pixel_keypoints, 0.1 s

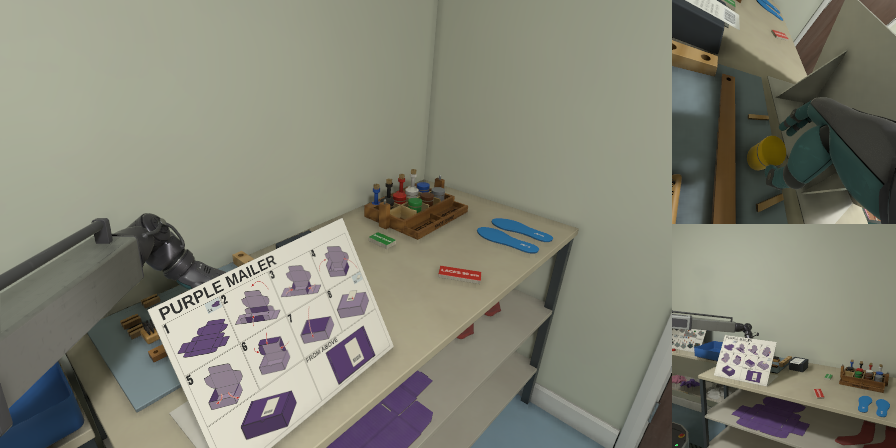R -241 188 918, 2 89 45, 100 -6 7, 57, tips 15 12 122, 24 83 123, 7 84 123, -8 31 78, -18 32 70. Base. Camera 675, -2 -89 -46

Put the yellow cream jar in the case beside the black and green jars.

R378570508367642508406637508t500501500i500501500m500500500r500500500l501500500 B500500500
